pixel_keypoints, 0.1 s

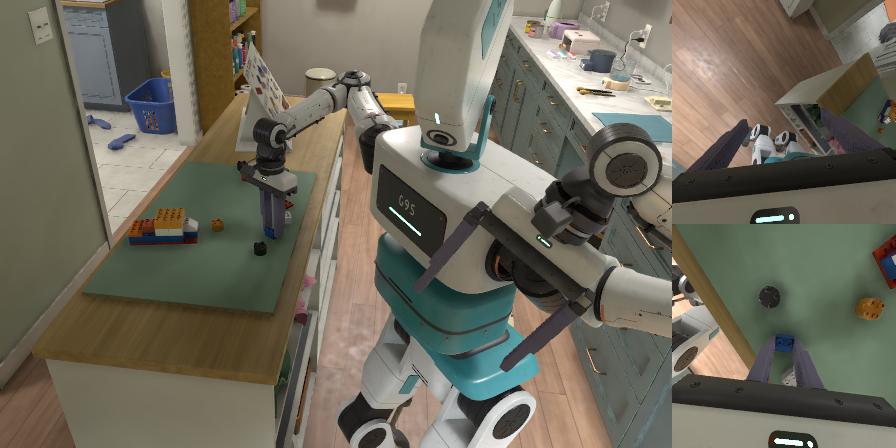R -159 12 1349, -3 85 53, -76 -37 54, 30. L 162 119 663, -47 71 53, -72 -65 24, 128. Base. Camera 770, 4 -84 -53

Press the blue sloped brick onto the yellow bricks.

R435440498443507500431499496
